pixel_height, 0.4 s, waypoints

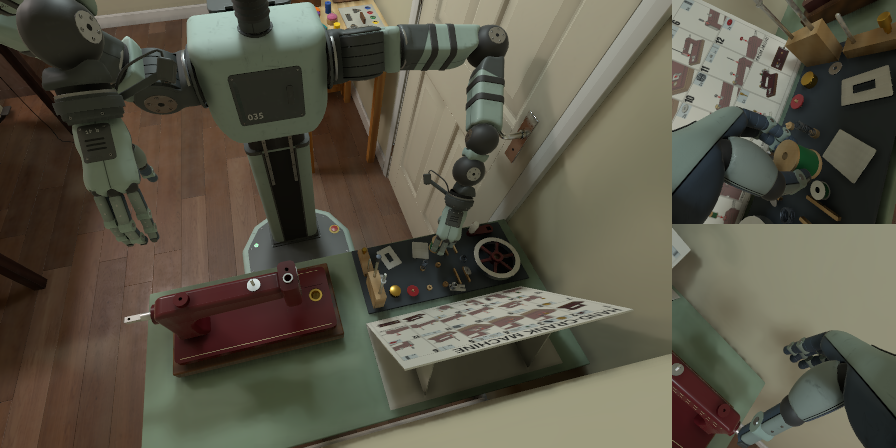R -246 370 263, 0 100 0, 24 0 -97, 81, tips 13 -10 103, 18 89 104, 3 90 105, -11 90 102. L 262 772 427, 0 100 -1, 29 1 96, 24, tips 13 -20 104, 20 -57 105, 5 -56 105, -8 -35 48. Base. Camera 849, 0 85 53, 100 0 0

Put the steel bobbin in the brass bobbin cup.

R149204478500500500500 L409239059500500500485t501489497i499506499m500505498r500499499 B500500500
